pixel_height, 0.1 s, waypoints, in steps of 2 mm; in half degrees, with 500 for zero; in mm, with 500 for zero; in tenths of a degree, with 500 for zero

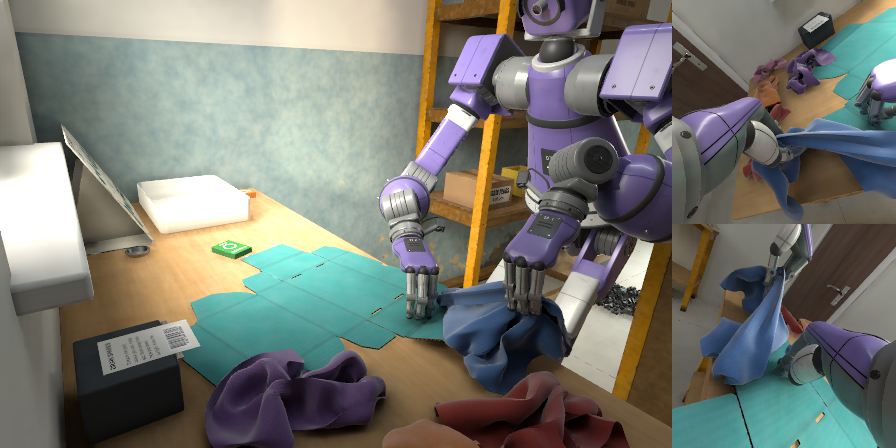R 166 400 676, 2 94 -34, 7 -35 -94, 0, tips 14 52 121, 22 46 124, 3 51 124, -13 51 122. L 276 312 563, 0 100 0, 74 0 67, 0, tips 15 -37 125, 19 -53 126, 2 -49 126, -13 -47 122. Base. Camera 1155, 1 33 94, 100 -2 0

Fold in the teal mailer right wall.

R422321365505500501500t505519489i496487493m501490496r500500500 L522300424500500500500t504467484i500520491m503511494r500499500 B500500500
